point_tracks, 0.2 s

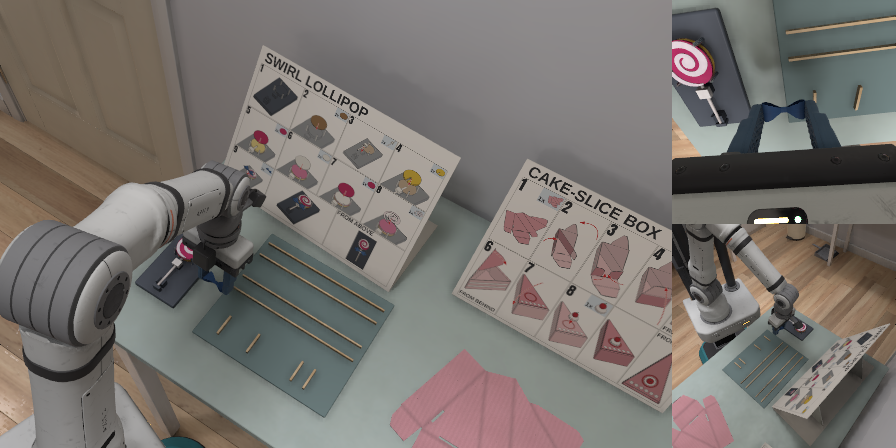R -210 96 1086, -18 66 73, 83 49 -24, 43. Camera 1053, 9 -54 -84
0: (217.5, 233.3, 0.999)
1: (200.7, 268.6, 1.094)
2: (229.2, 287.2, 1.079)

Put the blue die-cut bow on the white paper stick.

0: (192.2, 223.0, 1.004)
1: (181.5, 255.5, 1.105)
2: (208.7, 272.5, 1.092)
